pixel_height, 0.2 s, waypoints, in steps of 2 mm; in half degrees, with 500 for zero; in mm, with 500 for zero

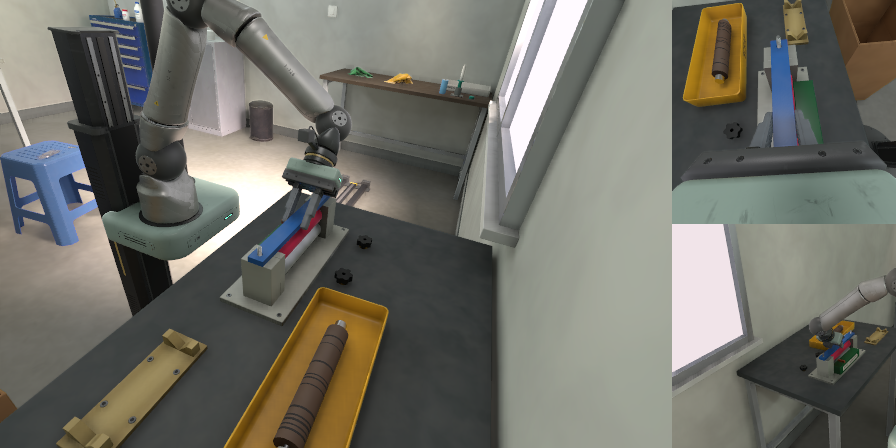R -44 365 581, -27 71 -66, -93 0 37, 30. Camera 1270, 5 53 85, 100 -10 0

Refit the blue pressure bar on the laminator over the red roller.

R295220452500500499524
